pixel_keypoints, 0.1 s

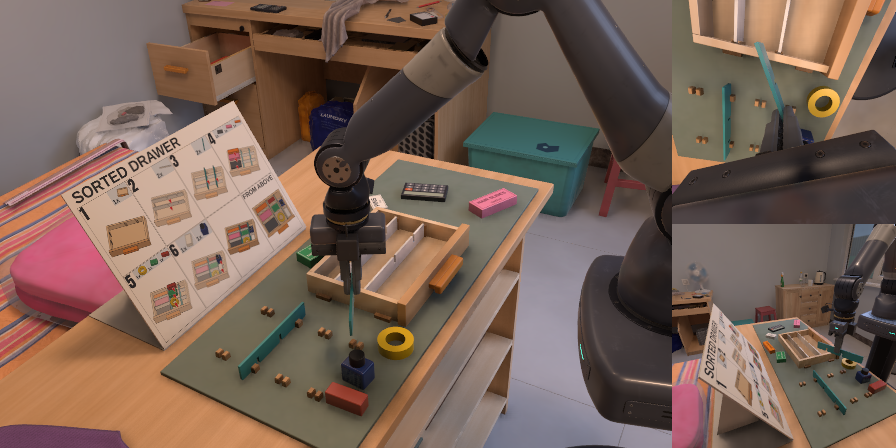R 26 97 1033, 7 85 52, 100 -3 -8, 3. Base. Camera 741, -7 -84 -53

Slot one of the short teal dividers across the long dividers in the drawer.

R525459555524555549533550555 B500500500
